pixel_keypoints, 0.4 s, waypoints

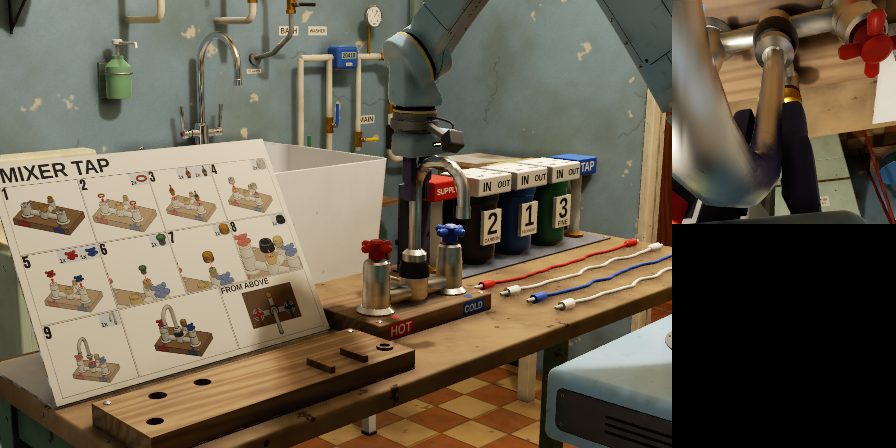R 111 -47 1361, -2 98 22, -73 14 -67, 17. Base. Camera 399, 0 -98 -20

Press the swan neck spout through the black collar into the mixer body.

R577324499586444503562450496 B500500500
